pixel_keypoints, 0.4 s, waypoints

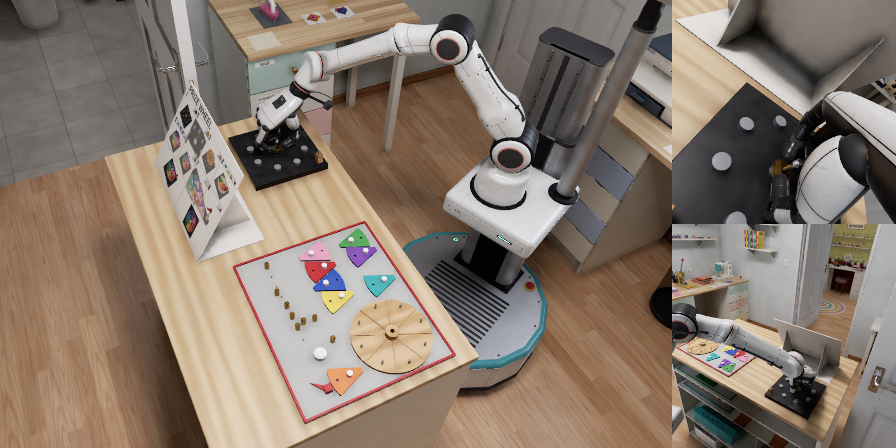R -185 -233 1831, -8 66 74, -89 29 -36, 11, tips 24 42 155, 25 86 158, 9 63 89, -14 61 80, -31 60 72. Base. Camera 1267, 5 -66 -75

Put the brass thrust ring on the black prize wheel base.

R441341499446384500435388498t500494500i499507500m500499504r500499502l500499502
